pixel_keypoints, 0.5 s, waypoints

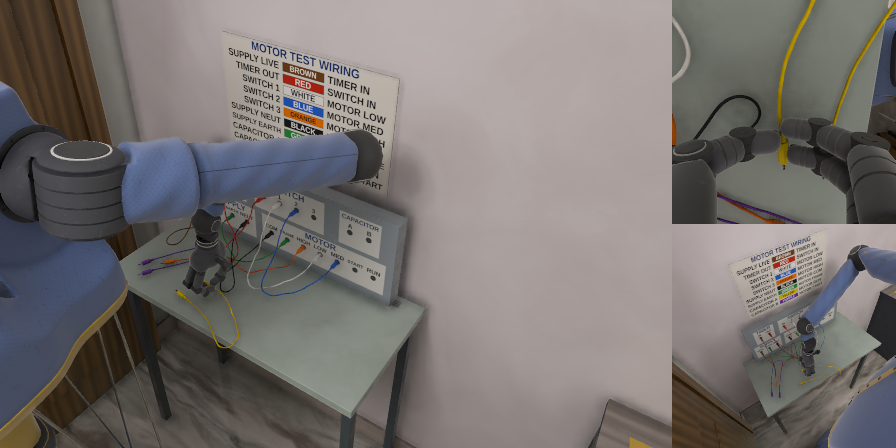R -374 187 1627, -11 75 65, -66 43 -61, 2, tips 0 -15 158, 15 6 160, -15 14 160. Camera 1178, 3 -79 -61

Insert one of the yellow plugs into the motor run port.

R372545496375586494372589498t500508497i500495498m500493497
